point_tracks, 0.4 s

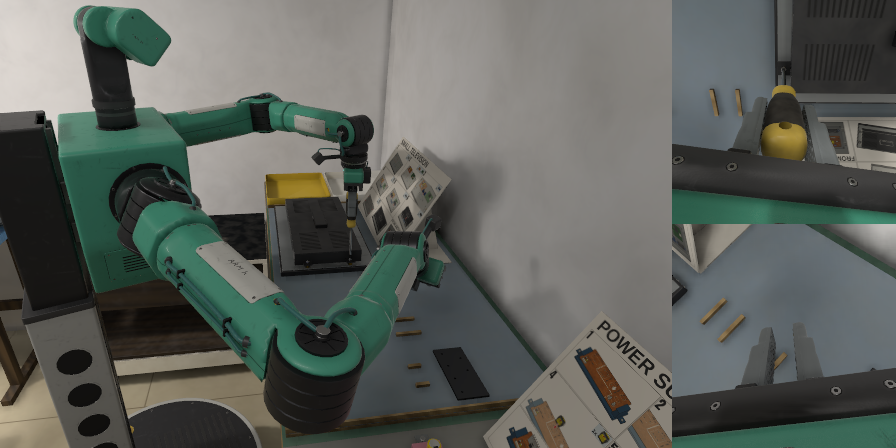R 196 123 989, 34 36 87, 86 25 -44, 18. L 41 -41 1166, -2 89 46, 0 -46 89, 32. Base. Camera 684, 3 -89 -45
0: (412.2, 262.9, 0.884)
1: (414.3, 275.3, 0.997)
2: (430.4, 280.4, 0.980)
10: (352.3, 164.4, 1.112)
11: (350.1, 203.5, 1.190)
12: (350.7, 211.9, 1.143)
base: (0.000, 0.000, 0.000)

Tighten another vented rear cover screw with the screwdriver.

0: (412.1, 262.8, 0.884)
1: (414.3, 275.2, 0.997)
2: (430.4, 280.3, 0.980)
10: (353.0, 162.6, 1.110)
11: (348.9, 204.5, 1.172)
12: (352.6, 207.4, 1.156)
